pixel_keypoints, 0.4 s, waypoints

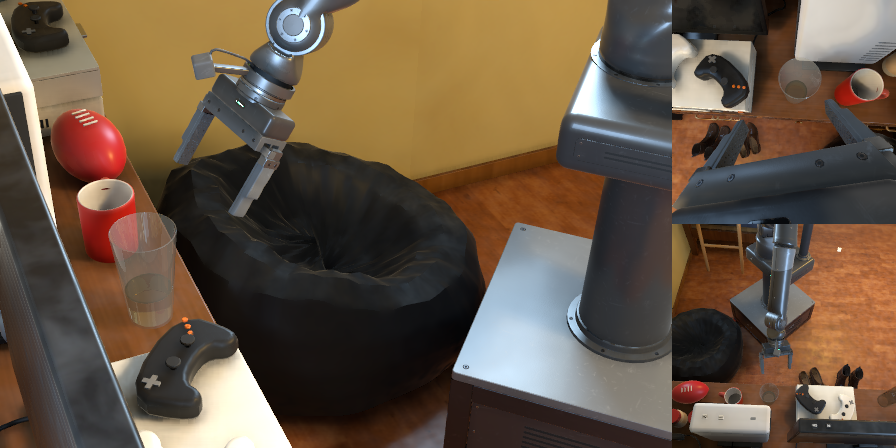R -155 -55 1378, -50 82 26, -64 -56 53, 110. Camera 995, 2 -80 -60

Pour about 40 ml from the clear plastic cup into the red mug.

R410343502372500497342411513
